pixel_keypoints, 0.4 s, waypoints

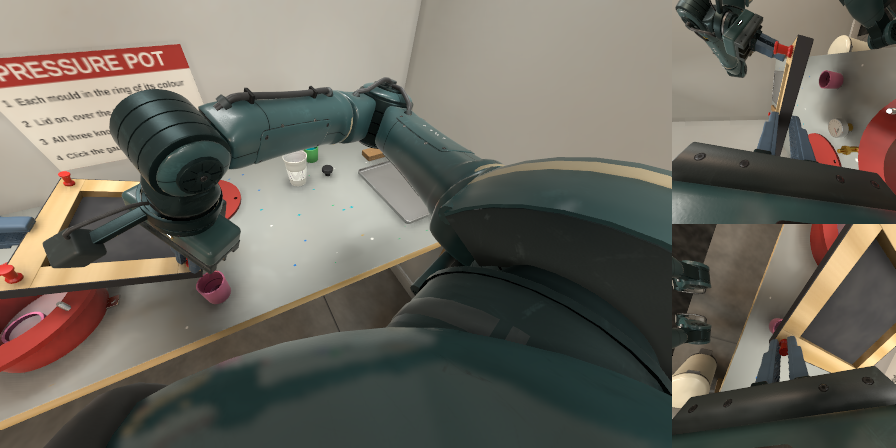R -208 51 337, -41 53 74, -81 -58 -2, 12. L -420 10 317, 89 -3 45, -32 67 67, 16. Base. Head -42 47. Camera 464, 0 -68 -73

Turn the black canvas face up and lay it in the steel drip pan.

R349480500369566500341537499 L092516499196520495183498504 B500500500
